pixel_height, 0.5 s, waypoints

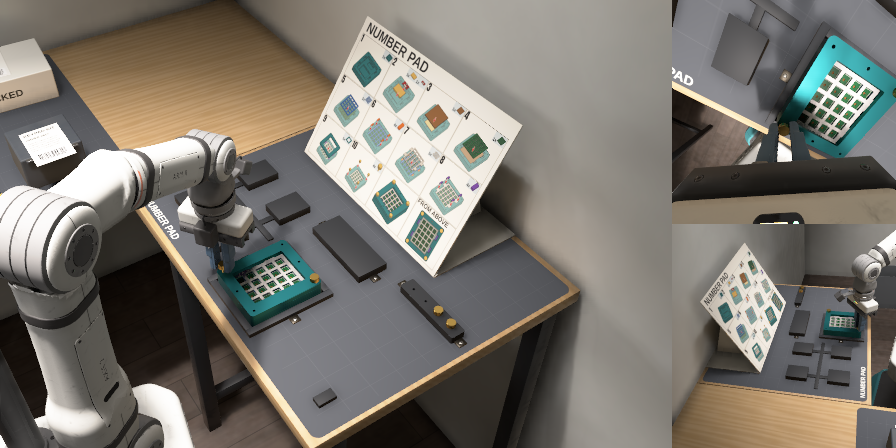R -189 931 890, 0 100 -1, 93 0 -36, 14. Camera 985, 0 69 73, 100 0 0

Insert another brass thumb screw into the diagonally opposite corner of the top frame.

R221263050500500500493
